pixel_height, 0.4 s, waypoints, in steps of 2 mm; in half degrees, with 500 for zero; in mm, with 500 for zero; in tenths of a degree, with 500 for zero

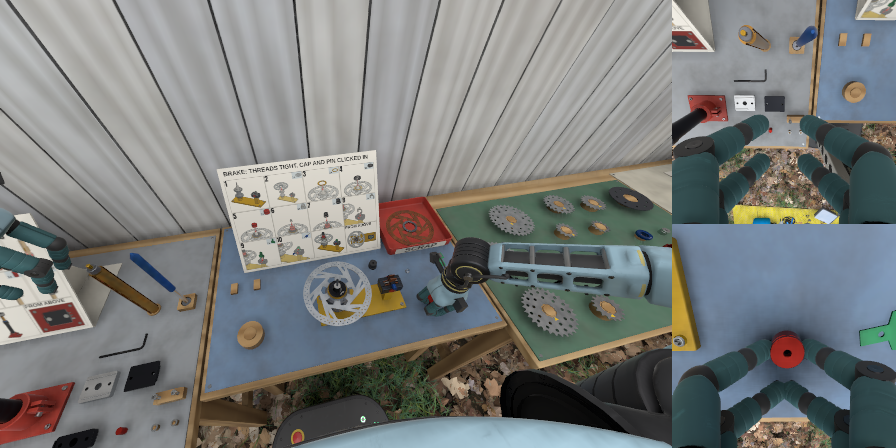R 260 610 246, 0 100 0, 98 0 21, 19, tips 19 -15 130, 19 20 131, -19 5 126, -19 -5 126. L -410 291 158, 0 100 0, 98 0 21, 24, tips 19 20 131, 19 -20 131, -19 -20 131, -19 20 131. Base. Camera 1390, 0 76 66, 100 0 0

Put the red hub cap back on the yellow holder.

R436303397500501500485t500518492i500469485m500482490r500517490 L034276549500500500501t500499500i500500500m500500500r500500500 B500500500
